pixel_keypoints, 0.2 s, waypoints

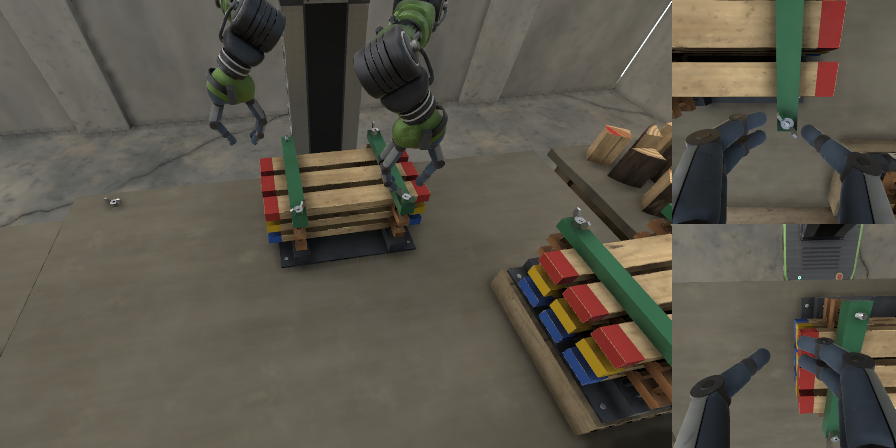R -208 -194 735, -1 65 76, 97 -19 18, 30, tips 0 -24 146, 12 23 147, -12 23 146. L 138 -86 645, -2 66 75, 99 -6 8, 38, tips 0 28 146, 12 -27 146, -12 -27 147. Base. Camera 629, 3 -66 -75

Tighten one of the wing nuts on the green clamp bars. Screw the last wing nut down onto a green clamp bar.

R371304508373381510399380501t500500500i500500499m500500500 L581353501581433500556434501t500500500i500500500m500500500 B500500500
